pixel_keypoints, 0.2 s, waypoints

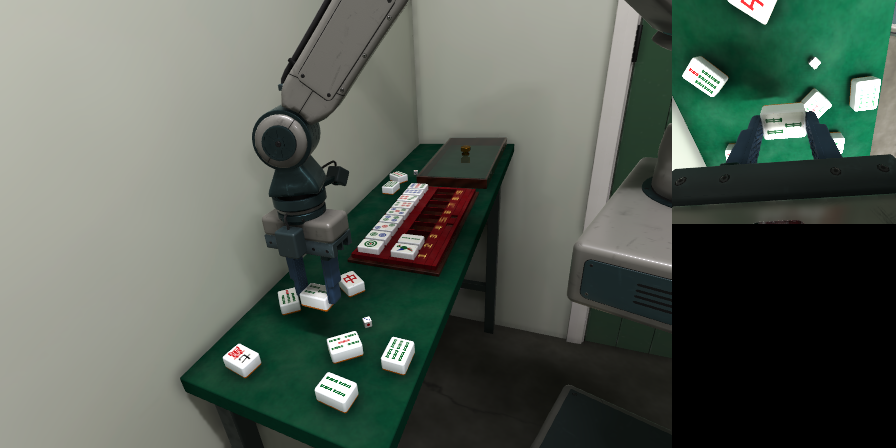R -27 95 570, 14 90 41, 85 10 -51, 45. Camera 421, -14 -89 -44

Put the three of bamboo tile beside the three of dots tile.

R494454588491558571522566583
